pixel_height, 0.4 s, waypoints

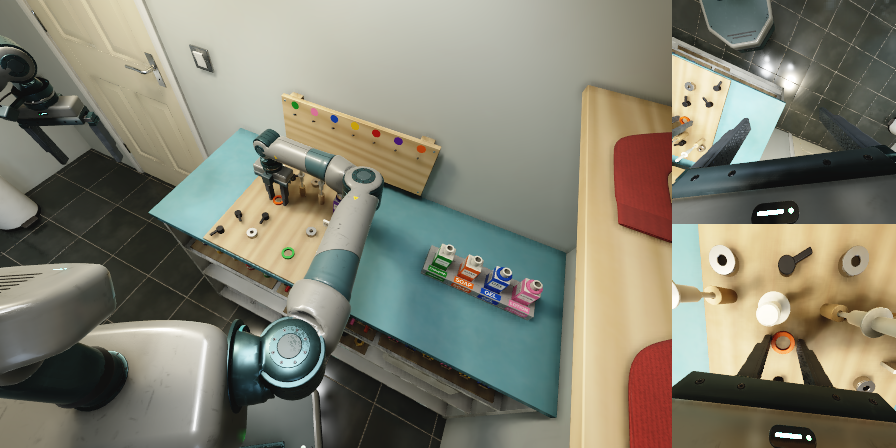R -178 871 704, 0 100 0, 89 0 -45, 48. L -637 587 602, 0 100 0, -99 0 -11, 128. Base. Camera 894, 3 82 57, 100 -4 0

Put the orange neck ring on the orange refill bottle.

R278195038500500500482 L089156306500500500500 B500500501
